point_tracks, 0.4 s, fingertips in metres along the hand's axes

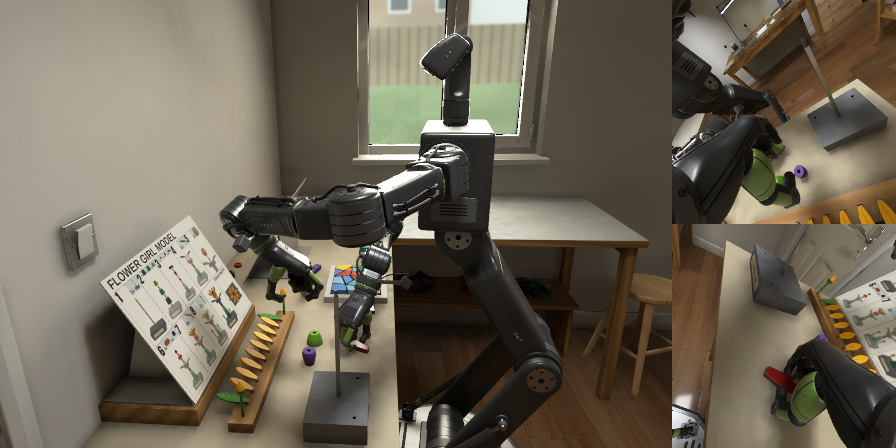R 53 309 1191, 3 95 31, -64 25 -73, 9, tips 18 29 107, 18 64 108, 6 44 75, -10 40 66, -21 39 60. L -89 170 1026, 2 95 31, -100 2 -1, 29, tips 17 -16 107, 16 -77 108, 7 -43 74, -10 -40 66, -21 -39 60. Base. Camera 1438, -2 -95 -31
0: (355.6, 303.3, 1.154)
1: (359.8, 343.8, 1.202)
2: (352.7, 349.0, 1.181)
3 thumb: (0.018, 0.029, 0.107)
4 index: (0.018, 0.064, 0.108)
5 middle: (0.006, 0.044, 0.075)
6 ring: (-0.010, 0.040, 0.066)
7 little: (-0.021, 0.039, 0.060)
10: (290.9, 249.7, 0.989)
11: (282.2, 301.9, 1.026)
12: (304.9, 301.4, 1.026)
13 thumb: (0.017, -0.016, 0.107)
14 index: (0.016, -0.077, 0.108)
15 middle: (0.007, -0.043, 0.074)
16 ring: (-0.010, -0.040, 0.066)
17 little: (-0.021, -0.039, 0.060)
base: (0.000, 0.000, 0.000)

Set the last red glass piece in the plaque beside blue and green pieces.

0: (355.7, 303.6, 1.155)
1: (358.7, 344.9, 1.199)
2: (353.9, 348.4, 1.185)
3 thumb: (0.017, 0.032, 0.105)
4 index: (0.019, 0.059, 0.106)
5 middle: (0.006, 0.043, 0.072)
6 ring: (-0.010, 0.040, 0.063)
7 little: (-0.021, 0.039, 0.057)
10: (291.0, 249.7, 0.989)
11: (282.1, 301.9, 1.026)
12: (305.0, 301.4, 1.026)
